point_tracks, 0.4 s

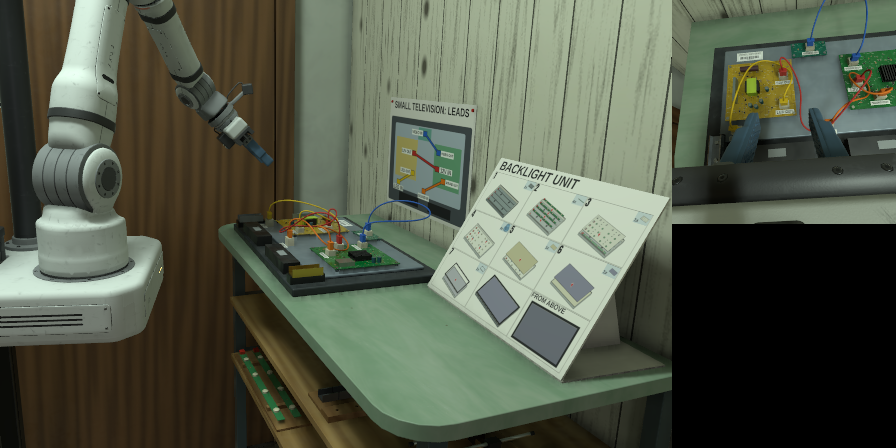R -172 -157 1489, 64 65 41, 35 23 -91, 50. Base. Camera 426, 2 -97 -24
0: (227.2, 121.4, 1.440)
1: (259.5, 155.6, 1.521)
2: (266.7, 159.4, 1.458)
base: (0.000, 0.000, 0.000)

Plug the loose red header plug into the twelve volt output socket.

done
